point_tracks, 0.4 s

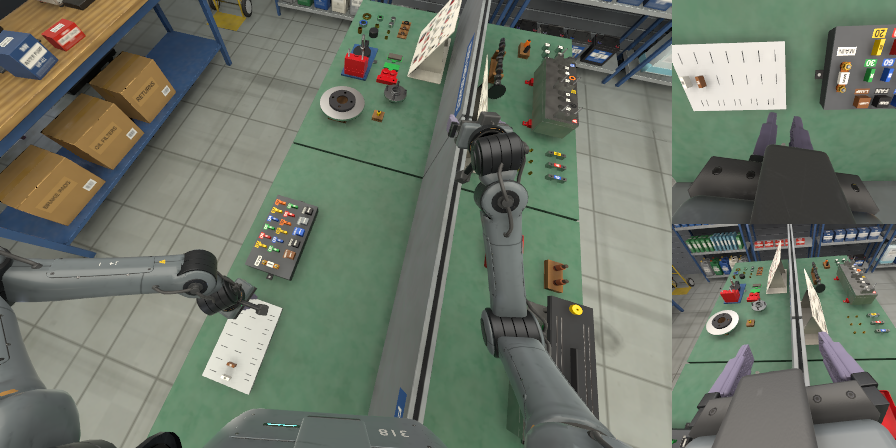R 343 -252 594, 23 -61 76, 97 17 -17, 94. L -267 235 729, 0 36 93, 51 -80 31, 22. Base. Camera 973, 0 -36 -93
0: (483.5, 138.6, 0.503)
1: (448.0, 120.3, 0.603)
2: (496.6, 124.7, 0.584)
10: (232.5, 296.8, 0.617)
11: (252.3, 293.4, 0.735)
12: (243.8, 305.7, 0.722)
base: (0.000, 0.000, 0.000)

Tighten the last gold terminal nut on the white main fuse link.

done
